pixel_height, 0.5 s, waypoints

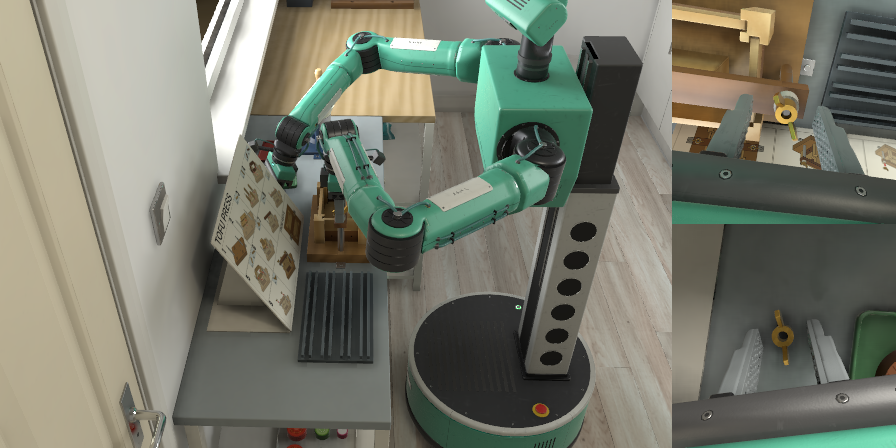R -197 1202 1619, -35 93 -13, -33 0 94, 38. L -1 1066 1386, 1 100 1, -7 1 -100, 52. Base. Camera 1219, -1 63 78, 100 1 0

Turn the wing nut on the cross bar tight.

R269197017500499500500 L340209153500500500460 B500500500
